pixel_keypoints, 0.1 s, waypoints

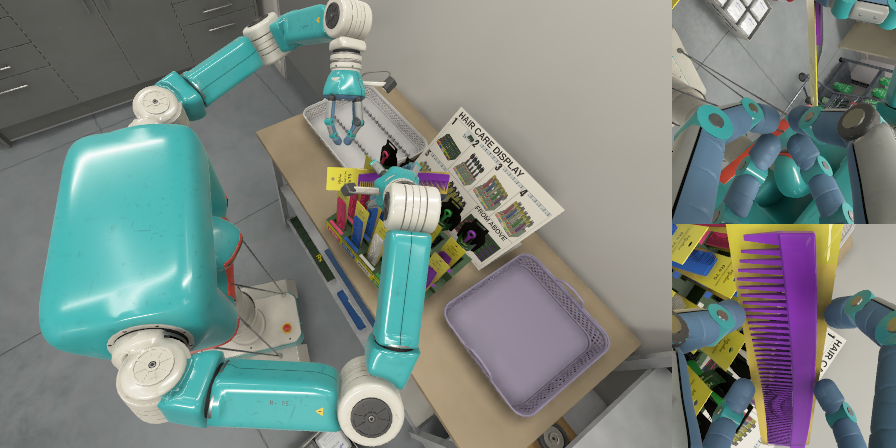R 111 -85 670, 2 -30 95, 75 -63 -21, 61, tips 0 -37 122, 38 0 123, 0 37 122, -36 0 122. L 14 -173 669, -4 95 30, 72 23 -66, 11, tips 0 13 122, 13 0 122, 0 -12 122, -12 0 123. Base. Camera 981, 4 -46 -89

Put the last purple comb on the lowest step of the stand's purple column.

R560481489538473489563442493t500523492i468500488m500470488r530500489 L505255497509352495496350501t500502500i503500501m500497500r496500500 B500500500
